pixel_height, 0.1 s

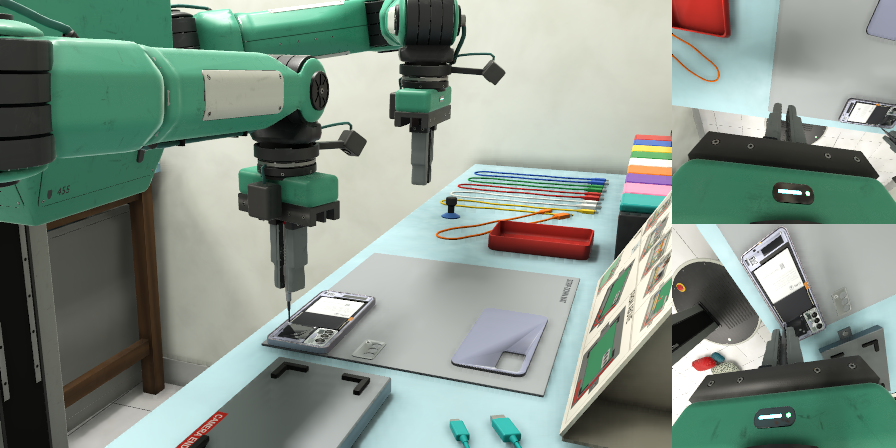R -52 276 787, 1 100 0, 75 0 -66, 8. L 120 205 1019, 0 100 0, -40 0 -92, 8. Base. Camera 337, 0 26 97, 100 0 0

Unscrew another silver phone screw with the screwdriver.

R289274064500504500492 L421174131500500500501 B500500500
